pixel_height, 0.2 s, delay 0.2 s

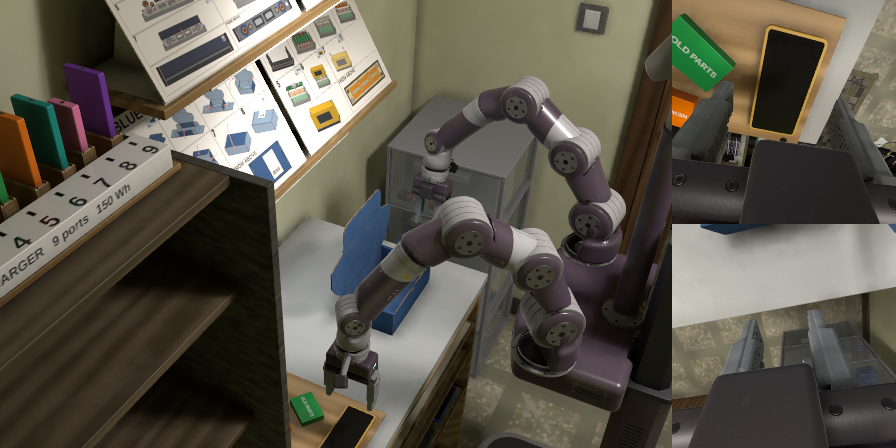R 233 1228 1643, -11 98 -18, -87 0 49, 40. L 23 1239 1059, -1 100 -1, 90 0 -43, 82. Base. Camera 1347, 0 60 80, 100 1 0

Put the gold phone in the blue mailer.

R426219118 L346406106499506500500
